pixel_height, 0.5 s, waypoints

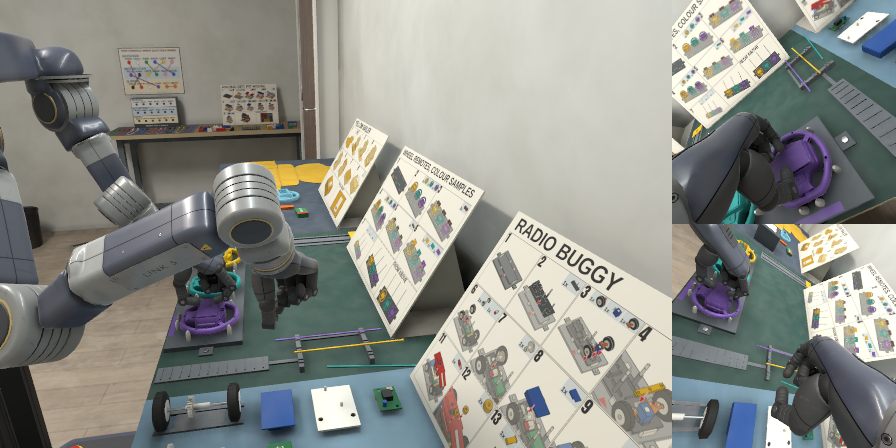R -87 349 565, 0 100 0, 18 0 98, 5, tips 17 32 106, 18 61 108, 6 44 74, -10 40 66, -22 39 60. L -243 428 746, 3 100 0, -99 3 -17, 11, tips 17 -28 106, 18 -64 107, 7 -43 74, -10 -40 66, -21 -39 59. Base. Camera 473, -1 34 94, 100 2 0

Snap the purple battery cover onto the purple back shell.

R277319124500500500499t500500500i500500500m500500499r500500500l500500500 L208310034500498502500t501499500i500499501m499500500r500500500l500500500 B500500500
